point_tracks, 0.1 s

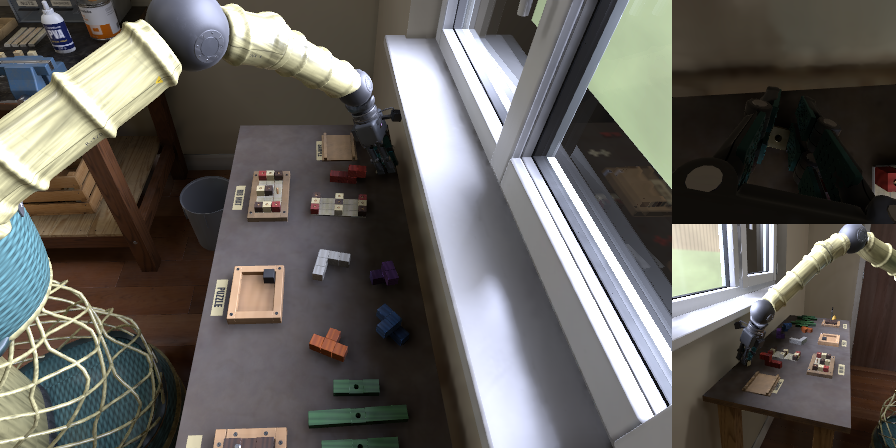R 137 -162 1173, 40 71 57, -30 70 -65, 19. Base. Camera 779, 1 -68 -73
0: (369.6, 125.7, 1.104)
1: (387.2, 158.8, 1.186)
2: (383.9, 167.5, 1.160)
base: (0.000, 0.000, 0.000)

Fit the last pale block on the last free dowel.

0: (366.4, 118.4, 1.085)
1: (383.6, 154.5, 1.160)
2: (381.9, 159.0, 1.147)
